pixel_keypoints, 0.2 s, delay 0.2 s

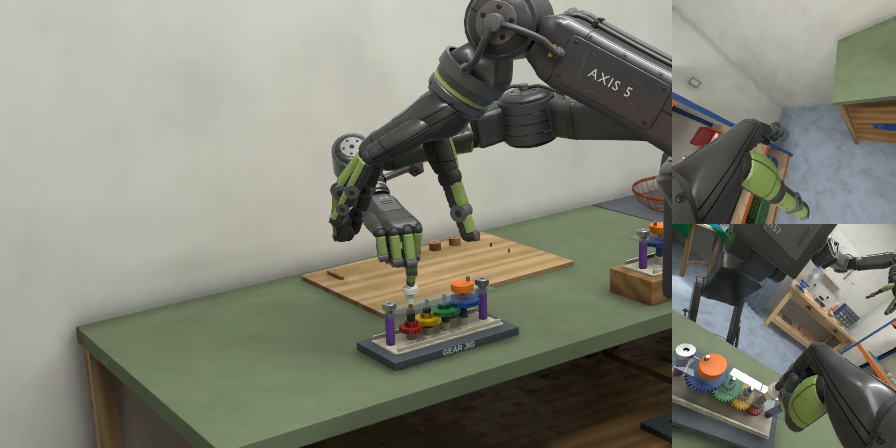R 113 85 1731, 14 99 7, 43 0 -90, 0, tips 21 44 80, 17 47 124, 6 43 75, -10 40 67, -22 39 60. L 70 3 1079, 6 96 27, 94 4 -34, 96, tips 15 12 123, 21 -106 124, 4 -106 125, -13 -107 122, -28 -104 102. Base. Camera 1517, -6 -96 -26

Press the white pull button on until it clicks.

R562490504569603504575603505t500500501i500501500m500500500r500500500l500500500 L565319501628506500513499500 B500500500
